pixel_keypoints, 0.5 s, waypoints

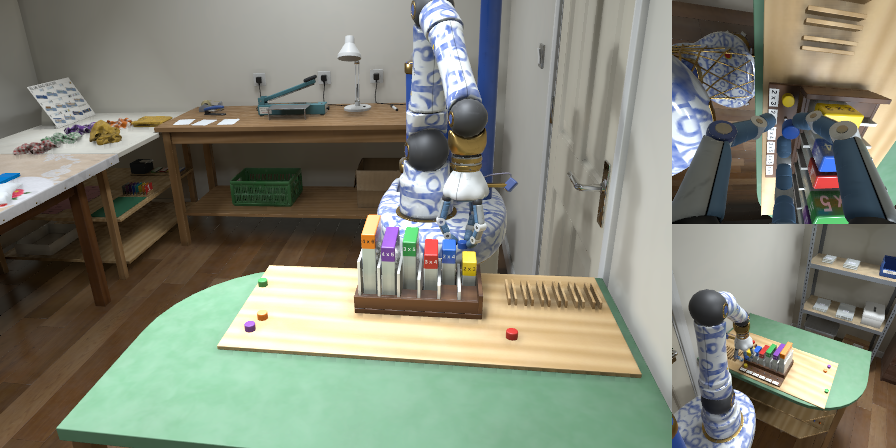R 270 31 1181, 4 95 31, -58 28 -77, 23, tips 0 -19 146, 17 10 146, -17 10 146. Base. Camera 596, -5 -92 -38

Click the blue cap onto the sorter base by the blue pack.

R612468521612545518611553517t500500500i497499500m503499500 B500500500
